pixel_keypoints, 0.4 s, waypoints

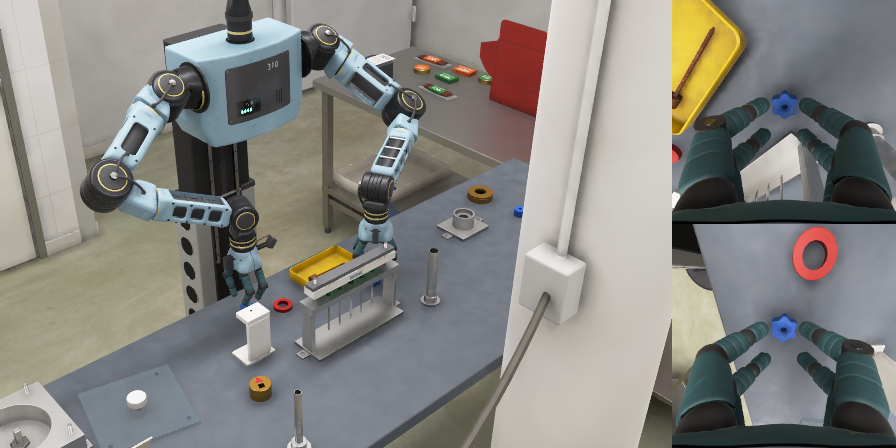R -214 165 2031, 0 85 53, 65 40 -64, 29, tips 19 -23 131, 19 22 131, -19 22 131, -19 -23 131. L 96 100 2136, -1 85 52, 100 4 -5, 28, tips 19 22 131, 19 -22 131, -19 -22 131, -19 23 131. Base. Camera 1269, 0 -85 -52

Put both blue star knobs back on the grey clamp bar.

R408561511406615511417629511t500501500i500500500m500500500r500500500 L539519510548580510526579510t499500500i500500500m500500501r500500500 B500500500
